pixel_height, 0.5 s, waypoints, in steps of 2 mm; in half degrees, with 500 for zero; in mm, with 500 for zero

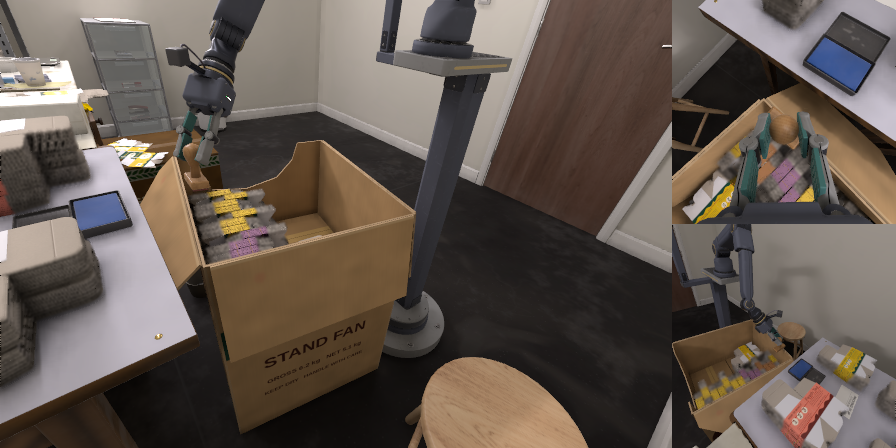R -236 225 530, -18 75 -63, -97 -2 25, 29. Camera 1059, 4 56 83, 100 -7 0

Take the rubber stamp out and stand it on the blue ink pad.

R110150428508505502471
